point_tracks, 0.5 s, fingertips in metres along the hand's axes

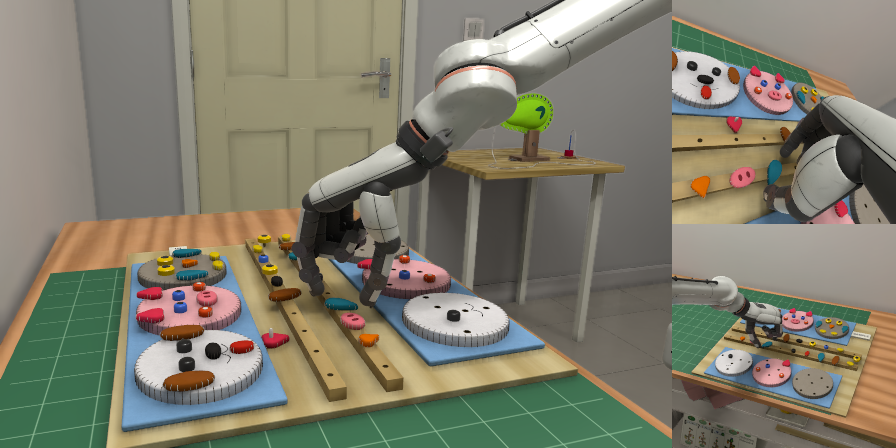R 8 80 729, -5 96 28, -93 -15 33, 28, tips 21 32 177, 21 101 178, 9 62 106, -14 57 94, -30 55 84. Base. Camera 321, 1 -96 -26
0: (346.7, 194.1, 0.696)
1: (359.1, 289.1, 0.722)
2: (323.6, 282.2, 0.737)
3 thumb: (0.021, 0.032, 0.177)
4 index: (0.021, 0.101, 0.178)
5 middle: (0.009, 0.062, 0.106)
6 ring: (-0.014, 0.057, 0.094)
7 little: (-0.030, 0.055, 0.084)
base: (0.000, 0.000, 0.000)

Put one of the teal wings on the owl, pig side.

0: (346.7, 204.1, 0.699)
1: (358.3, 298.3, 0.725)
2: (324.3, 291.4, 0.740)
3 thumb: (0.021, 0.035, 0.177)
4 index: (0.021, 0.099, 0.178)
